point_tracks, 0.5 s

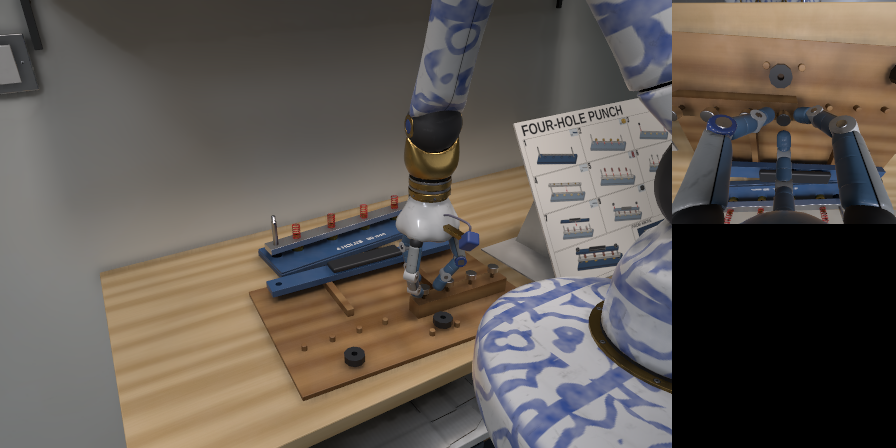R 138 91 760, 3 89 45, -100 1 6, 26, tips 0 -21 147, 18 11 147, -18 10 146. Base. Camera 488, -4 -90 -44
0: (427.1, 211.8, 0.706)
1: (438.1, 281.0, 0.759)
2: (408.4, 281.1, 0.761)
3: (0.000, -0.021, 0.147)
4: (0.018, 0.011, 0.147)
5: (-0.018, 0.010, 0.146)
base: (0.000, 0.000, 0.000)

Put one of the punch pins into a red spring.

0: (426.9, 216.3, 0.709)
1: (435.2, 284.8, 0.762)
2: (410.6, 284.9, 0.764)
3: (0.000, -0.016, 0.147)
4: (0.014, 0.008, 0.147)
5: (-0.014, 0.008, 0.146)
